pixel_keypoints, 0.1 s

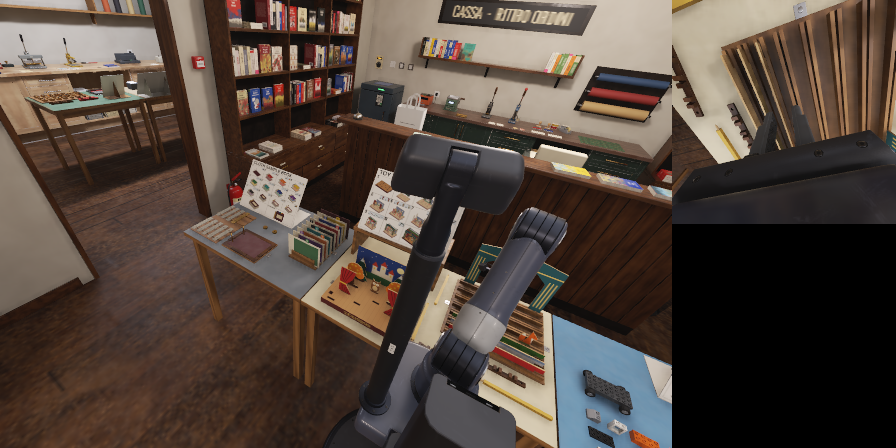R 600 312 1092, -9 81 58, 52 -46 72, 24. Base. Camera 972, 9 -81 -58

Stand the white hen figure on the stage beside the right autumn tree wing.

R675596505661632505662621504 B500500500
